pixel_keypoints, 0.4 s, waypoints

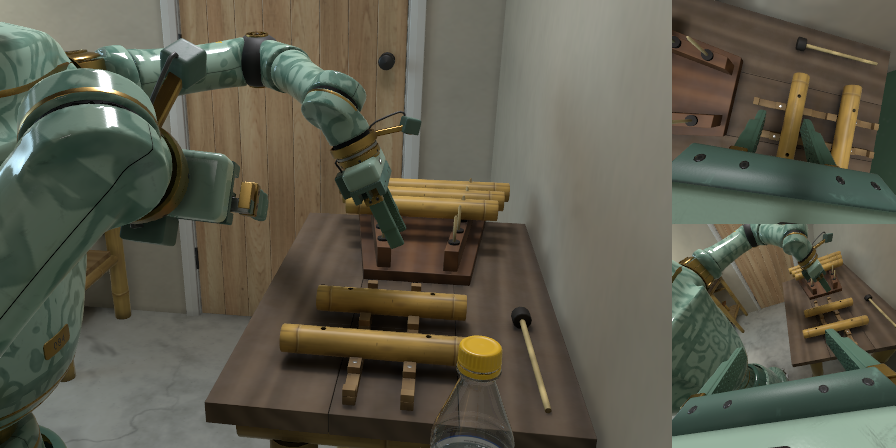R -127 -21 588, 6 10 99, 99 12 -7, 110. L 88 11 980, 44 86 25, -15 35 -93, 49. Base. Camera 1287, 0 -94 -35

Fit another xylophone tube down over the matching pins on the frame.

R310429500 L499525369537664369542625378 B500500500
